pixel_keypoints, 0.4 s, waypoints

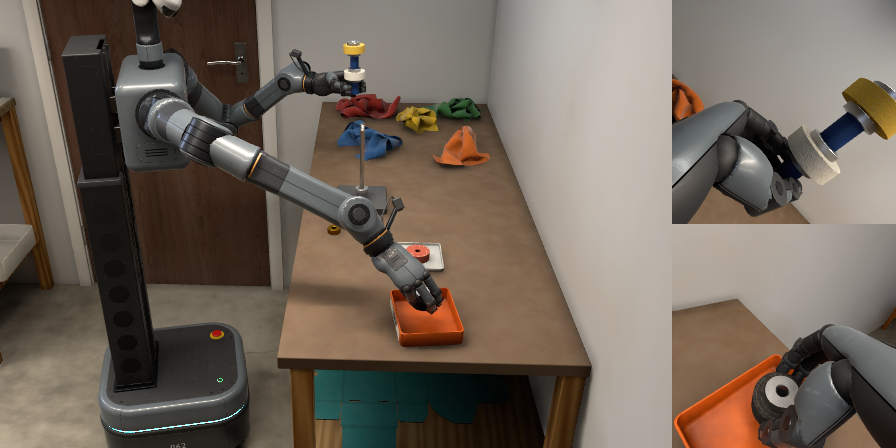R 180 147 1503, 37 68 63, 51 42 -75, 51, tips 17 13 124, 27 80 125, 6 80 125, -14 43 57. L 49 -379 2022, 48 42 -77, -88 23 -42, 17, tips 18 -31 123, 25 -64 124, 6 -65 124, -14 -43 56. Camera 934, 0 -88 -48

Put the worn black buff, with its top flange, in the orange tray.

R568552503579600499594619506t500517498i499491499m500492498r500500500 L496278500513295502520293499t504476491i499516494m500507498r500500500
